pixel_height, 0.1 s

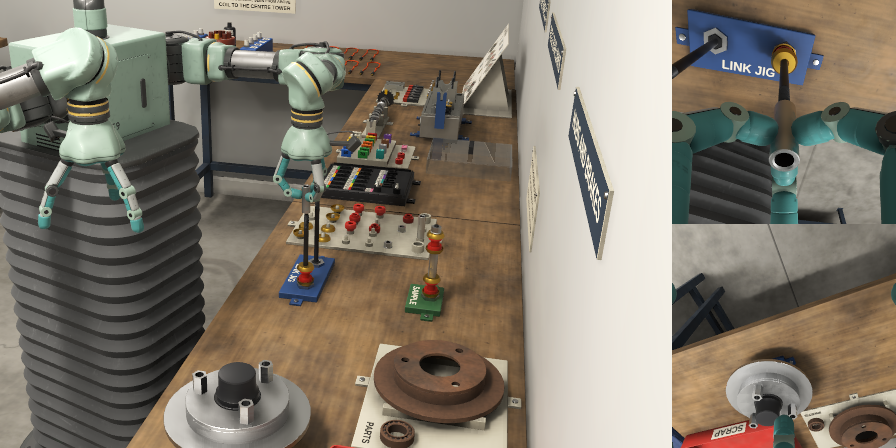R -356 493 1136, 0 100 0, 88 0 47, 142, tips 0 -82 147, 71 41 147, -71 41 147. L -41 579 1425, 0 100 0, 49 0 -87, 11, tips 0 14 131, 12 -6 132, -12 -6 132. Base. Camera 776, 1 40 91, 100 -3 0

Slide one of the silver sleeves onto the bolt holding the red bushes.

R098211284 L305207178500500500489t500491494i487507490m513507490 B500500500
